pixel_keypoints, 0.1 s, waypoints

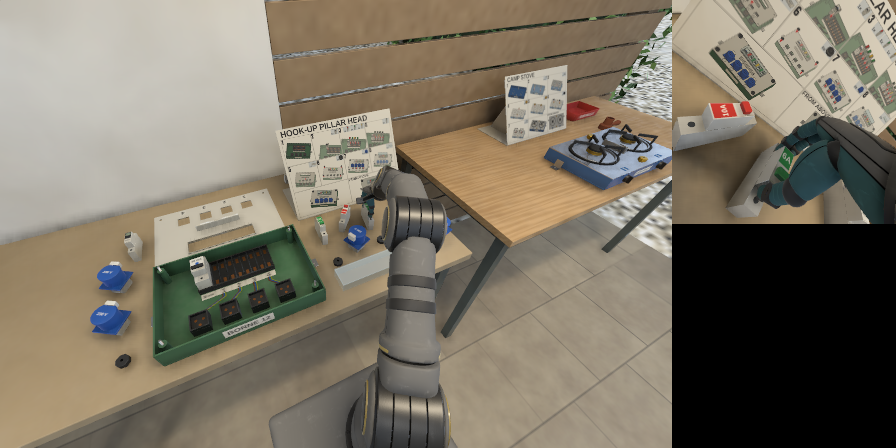R 106 -50 937, 0 71 70, -21 -69 70, 40, tips 13 10 105, 18 62 105, 3 63 105. Base. Camera 680, 0 -71 -70

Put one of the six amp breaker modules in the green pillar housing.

R534426489533478495529465485t502523496i499484496m500493498 B500500500
